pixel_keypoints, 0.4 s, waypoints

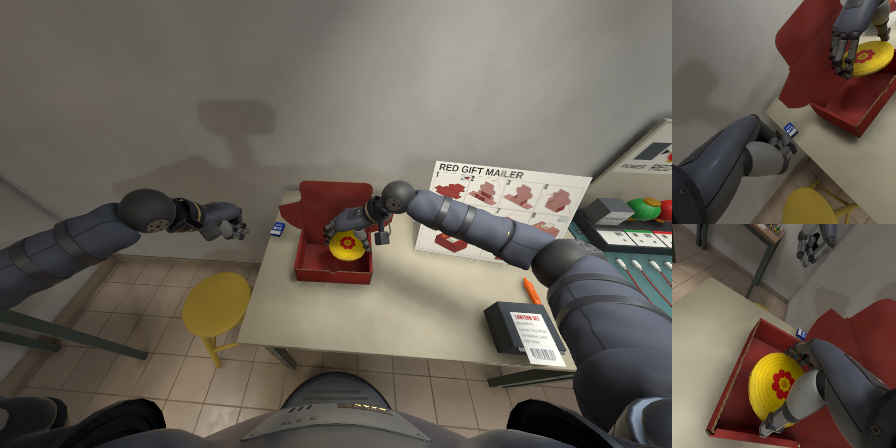R 31 58 647, 0 64 77, -97 -19 16, 96, tips 15 -14 122, 21 105 124, 4 105 125, -12 102 122, -28 97 106. L -253 34 577, 0 64 77, -40 70 -59, 0, tips 34 -65 102, 21 -42 64, 5 -40 64, -10 -37 59, -22 -37 55. Base. Head 0 50. Camera 1441, 0 -64 -77

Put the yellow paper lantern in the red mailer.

R493487527512529534477525514t500510503i500494502m500496500r501499500l500500500 L383469500399523500404514500t499500499i500500500m500500500r500500500l501500500 B500500500 E500500
